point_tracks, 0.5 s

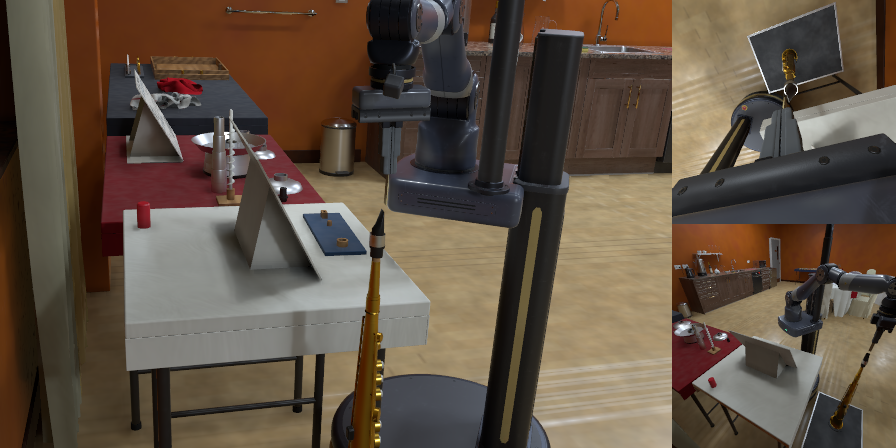R 81 -91 1166, -2 94 34, -97 7 -24, 0. Base. Camera 638, 5 -94 -33
0: (390.6, 86.8, 1.126)
1: (393.5, 164.1, 1.168)
2: (381.3, 164.7, 1.163)
base: (0.000, 0.000, 0.000)

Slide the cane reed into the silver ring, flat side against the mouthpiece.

0: (388.9, 96.2, 1.131)
1: (391.8, 172.8, 1.174)
2: (379.6, 173.4, 1.169)
